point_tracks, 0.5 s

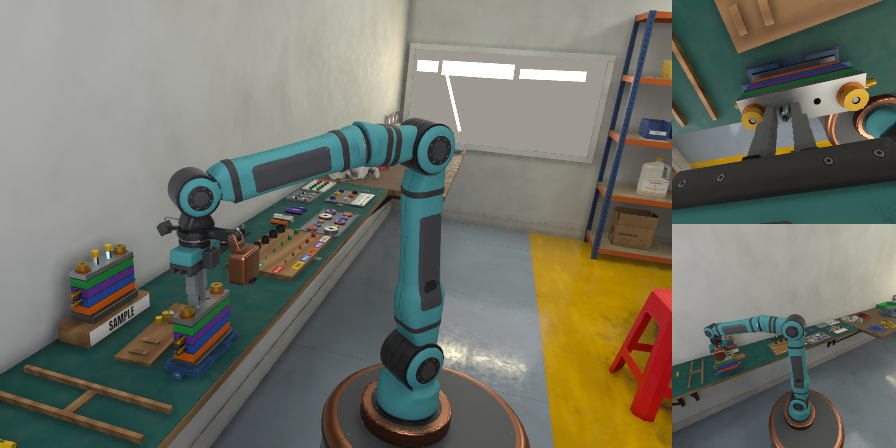R -284 150 1059, -6 94 33, 30 -29 91, 18. Base. Camera 1442, 6 -94 -32
0: (194.5, 242.0, 1.019)
1: (190.9, 300.8, 1.041)
2: (200.9, 292.9, 1.076)
base: (0.000, 0.000, 0.000)

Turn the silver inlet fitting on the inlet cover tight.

0: (194.6, 242.1, 1.019)
1: (193.4, 299.0, 1.050)
2: (198.6, 294.8, 1.068)
